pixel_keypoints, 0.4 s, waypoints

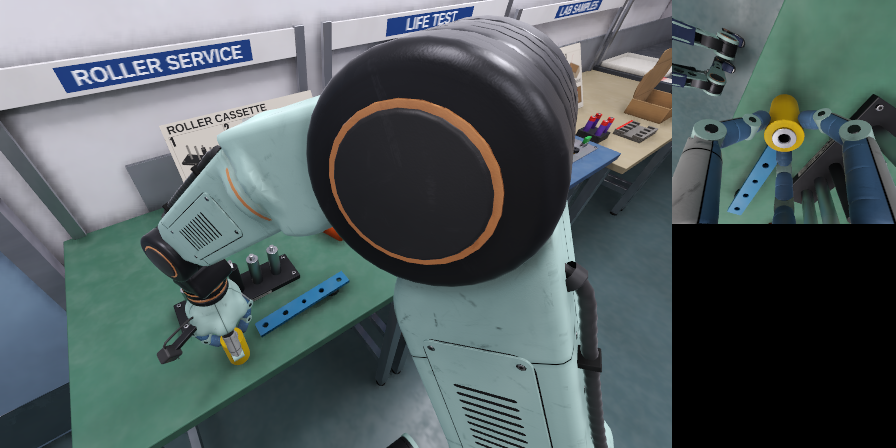R -188 208 564, 0 74 68, -55 -56 62, 34, tips 0 -24 146, 21 13 146, -23 13 146. Base. Camera 605, 0 -73 -68

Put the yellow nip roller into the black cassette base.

R376607481398679492391652477t500508497i491494496m510494496
